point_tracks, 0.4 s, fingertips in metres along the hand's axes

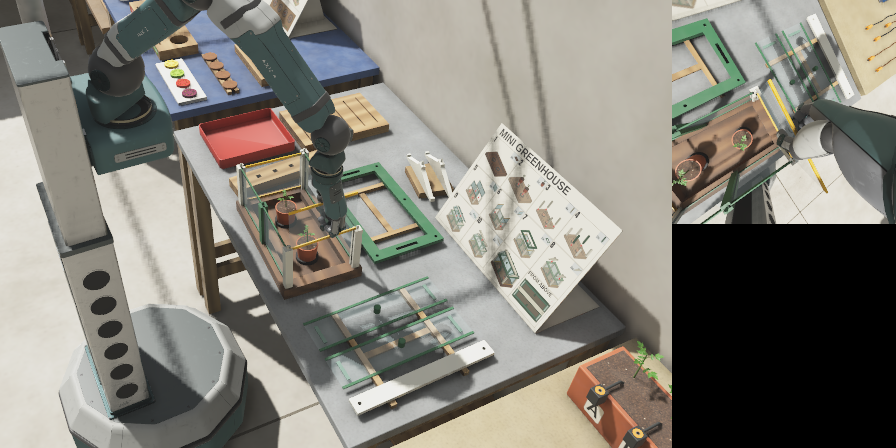R -45 -28 1512, -49 24 84, 49 87 4, 0, tips 26 64 112, 22 71 92, 5 69 99. Base. Camera 1233, 5 -73 -68
0: (342.0, 195.2, 1.411)
1: (312.2, 206.2, 1.512)
2: (316.7, 214.2, 1.513)
3 thumb: (0.026, 0.064, 0.112)
4 index: (0.022, 0.071, 0.092)
5 middle: (0.005, 0.069, 0.099)
base: (0.000, 0.000, 0.000)

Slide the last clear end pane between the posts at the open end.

0: (341.8, 197.4, 1.416)
1: (312.2, 208.3, 1.517)
2: (316.7, 216.3, 1.517)
3 thumb: (0.027, 0.072, 0.106)
4 index: (0.022, 0.069, 0.093)
5 middle: (0.005, 0.067, 0.099)
base: (0.000, 0.000, 0.001)
